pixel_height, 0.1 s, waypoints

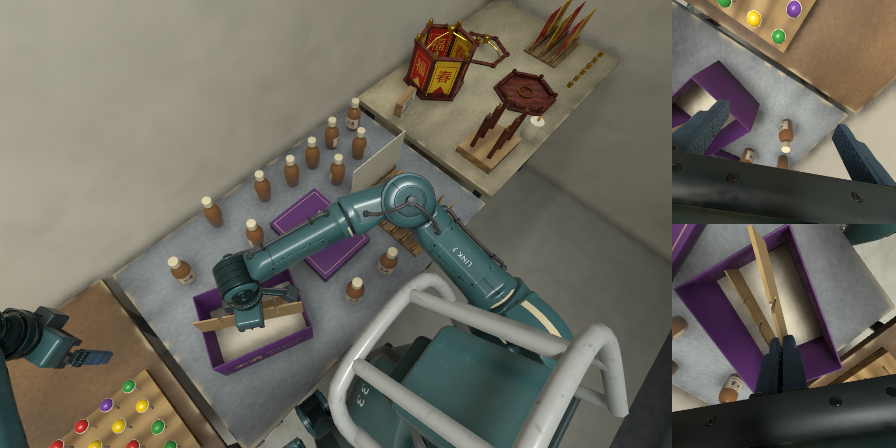R -139 773 198, 0 100 0, 21 0 -98, 2. L -434 689 118, 6 99 11, -90 1 43, 110. Base. Camera 1008, 4 88 47, 100 -4 0

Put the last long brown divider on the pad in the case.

R256313215500499499499 L077341318 B500500500
